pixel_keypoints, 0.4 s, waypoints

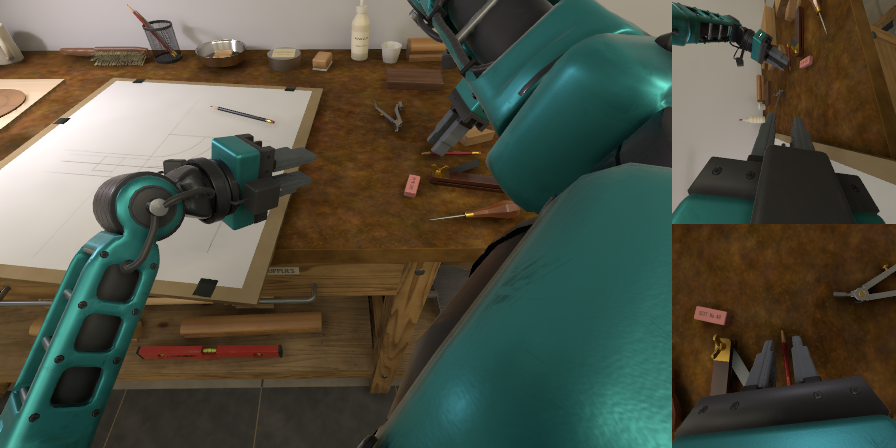R 208 -163 658, -47 61 63, -4 -73 68, 25. L -48 -78 446, 63 -30 71, -21 82 53, 25. Camera 401, 0 -68 -74

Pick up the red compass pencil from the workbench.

R642314519601398517596380517 L388442500
